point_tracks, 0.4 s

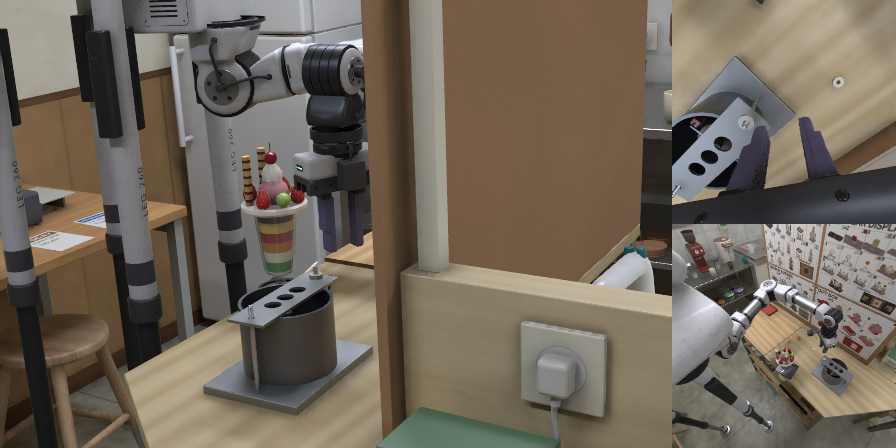R 10 20 1291, 6 96 29, 88 -19 44, 30. Base. Camera 551, -6 -95 -29
0: (336.9, 149.8, 1.256)
1: (325.8, 241.8, 1.280)
2: (358.6, 234.5, 1.302)
base: (0.000, 0.000, 0.000)

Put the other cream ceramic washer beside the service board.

0: (307.5, 150.4, 1.238)
1: (296.0, 243.1, 1.264)
2: (331.3, 236.7, 1.282)
